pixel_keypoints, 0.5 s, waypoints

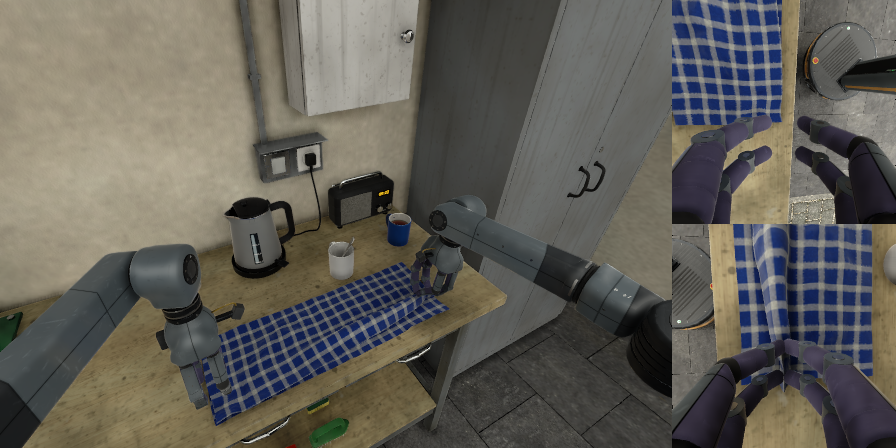R 254 186 949, -21 80 56, -45 -59 67, 0, tips 22 -5 176, 22 7 177, -22 8 176, -22 -10 176. L -241 306 643, 8 88 47, 45 39 -80, 31, tips 22 25 176, 22 -25 176, -22 -25 176, -22 25 176. Camera 748, -2 -82 -57

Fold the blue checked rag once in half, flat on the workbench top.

R601551512591606500586599501t500534478i500450463m500453466r500547467 L359668501378751497374718504t500500500i500500500m500500500r500500500
